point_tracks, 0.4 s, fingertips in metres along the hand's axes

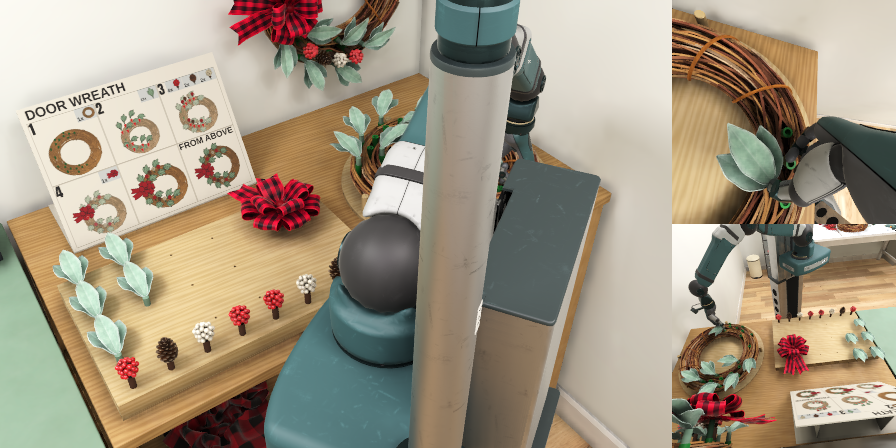R 315 -93 1482, -57 60 55, 82 47 33, 6, tips 14 37 124, 17 72 107, 6 44 74. Base. Camera 940, -3 -77 -64
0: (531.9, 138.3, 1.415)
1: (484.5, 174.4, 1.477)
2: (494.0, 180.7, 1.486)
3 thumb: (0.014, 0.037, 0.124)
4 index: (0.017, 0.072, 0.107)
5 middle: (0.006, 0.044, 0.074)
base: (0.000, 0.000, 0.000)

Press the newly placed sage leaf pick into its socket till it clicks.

0: (529.4, 145.8, 1.426)
1: (483.5, 182.1, 1.489)
2: (490.8, 187.0, 1.496)
3 thumb: (0.017, 0.044, 0.121)
4 index: (0.017, 0.072, 0.108)
5 middle: (0.006, 0.043, 0.075)
